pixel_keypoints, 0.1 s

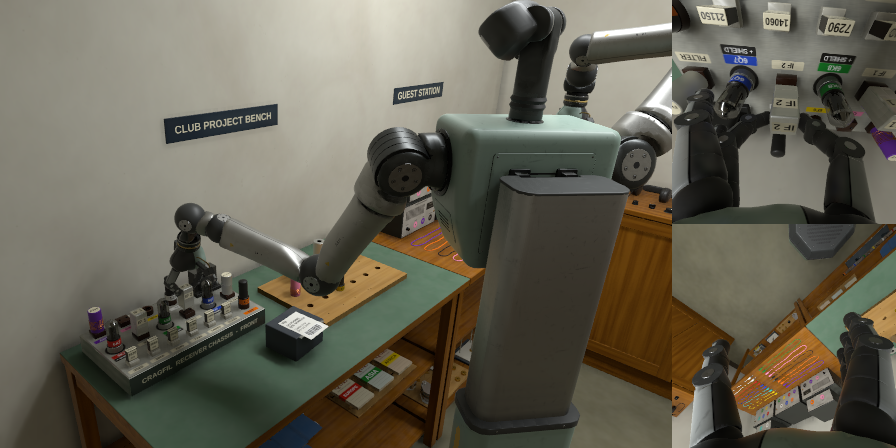R 639 -185 1401, -4 92 38, -99 2 -14, 126, tips 0 -75 145, 23 74 147, 0 74 147, -23 74 147. L -412 175 1362, -22 81 54, -65 29 -70, 24, tips 0 22 144, 23 -83 143, 0 -20 145, -23 -78 145. Base. Camera 845, 4 -92 -38

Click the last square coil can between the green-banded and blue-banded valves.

R734337500 L352546502345599505354593498t500463479i500500500m500552461r500500500 B500500500
